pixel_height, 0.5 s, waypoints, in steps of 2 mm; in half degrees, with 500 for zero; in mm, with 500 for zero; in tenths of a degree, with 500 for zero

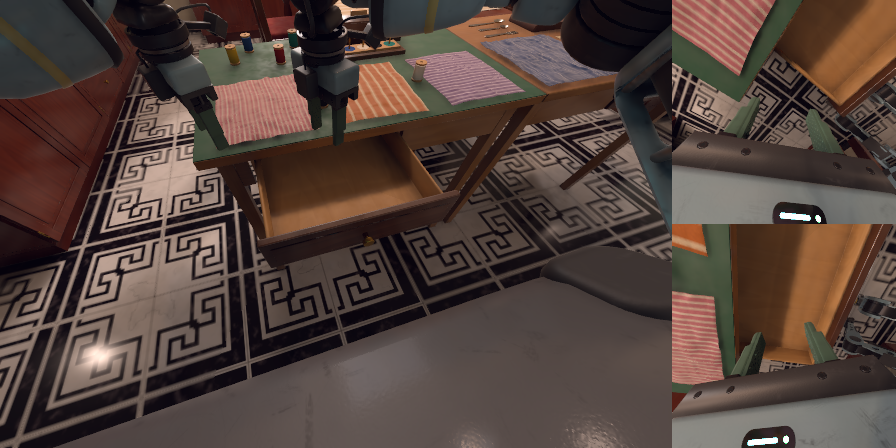R -17 265 387, 1 100 0, 65 -1 -76, 56. L -228 253 362, 0 100 0, 66 0 -75, 66. Base. Camera 1132, 0 84 54, 100 0 0

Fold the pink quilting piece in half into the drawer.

R310110435498542501500 L206123438500544500492 B500500500
